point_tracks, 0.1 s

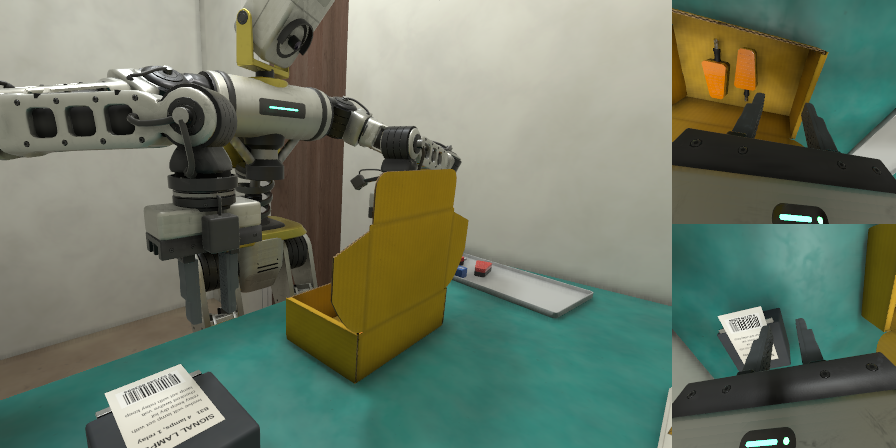R -144 95 402, -3 97 23, 72 -14 68, 30. L 113 57 676, -3 98 21, 71 -13 69, 48. Base. Camera 1129, 3 -98 -22
0: (204.4, 202.9, 0.374)
1: (188.7, 311.7, 0.385)
2: (230.8, 298.6, 0.419)
10: (396.6, 190.7, 0.650)
11: (402.7, 248.8, 0.699)
12: (381.9, 255.4, 0.652)
base: (0.000, 0.000, 0.000)

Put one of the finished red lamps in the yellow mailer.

0: (204.3, 202.7, 0.374)
1: (188.6, 311.5, 0.385)
2: (230.7, 298.5, 0.419)
10: (414.1, 188.1, 0.692)
11: (419.9, 243.3, 0.740)
12: (398.8, 248.5, 0.697)
